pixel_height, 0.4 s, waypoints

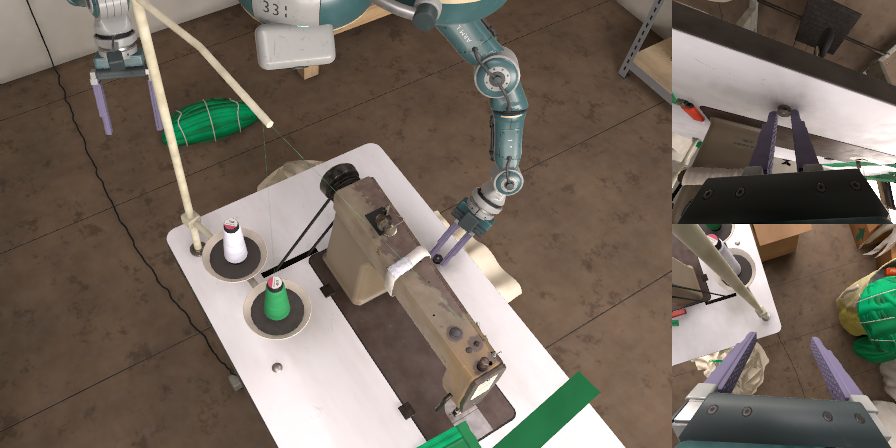R -338 941 849, 6 93 -37, -99 0 -15, 80. L 271 1250 768, -49 80 -34, 76 21 -62, 19. Camera 1268, 3 83 56, 100 -4 0

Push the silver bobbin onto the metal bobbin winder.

R133124327500500500500 L439249046494506490494
